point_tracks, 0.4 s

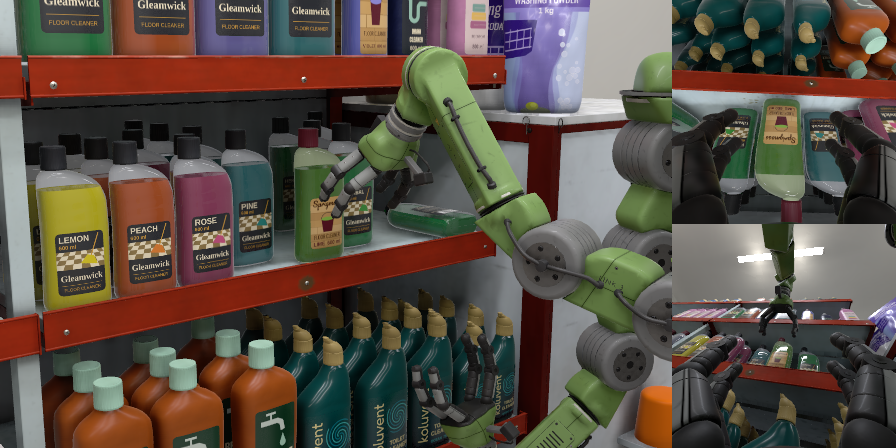R 185 214 1372, -30 -94 -15, 73 -33 60, 104, tips 18 -60 147, 18 60 147, -18 60 147, -18 -60 147. L 39 -41 1366, -40 67 63, -77 13 -63, 102, tips 18 59 146, 18 -60 146, -18 -59 146, -18 59 147. Camera 1482, 0 -98 -19
0: (470.8, 424.2, 1.391)
1: (424.4, 373.5, 1.335)
2: (474.2, 340.6, 1.410)
3: (0.018, -0.060, 0.147)
4: (0.018, 0.060, 0.147)
5: (-0.018, 0.060, 0.147)
6: (-0.018, -0.060, 0.147)
10: (392.6, 142.6, 1.291)
11: (330.2, 201.9, 1.328)
12: (387.5, 193.1, 1.404)
13: (0.018, 0.059, 0.146)
14: (0.018, -0.060, 0.146)
15: (-0.018, -0.059, 0.146)
16: (-0.018, 0.059, 0.147)

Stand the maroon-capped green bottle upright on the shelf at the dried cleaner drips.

done
